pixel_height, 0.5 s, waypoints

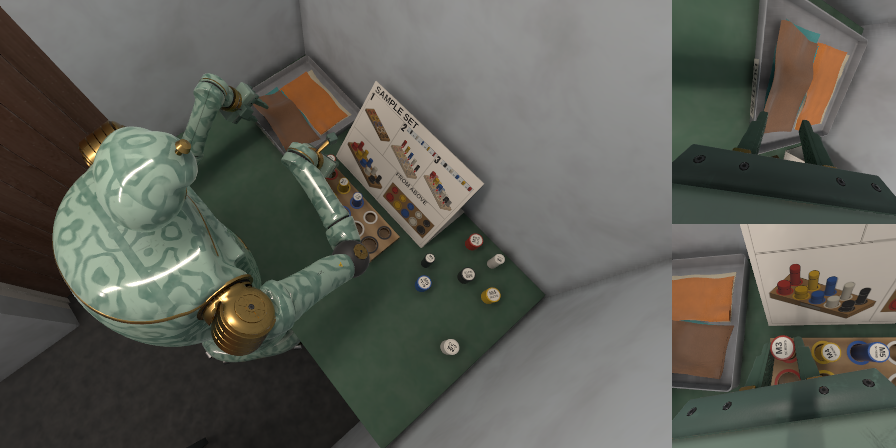R -28 1055 586, 36 82 44, 77 -1 -63, 29. L -254 1025 745, 41 85 31, 69 -52 50, 45. Base. Camera 1164, -1 94 34, 100 1 0

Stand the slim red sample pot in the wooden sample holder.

R329164088500499500496 L258111140 B500500500
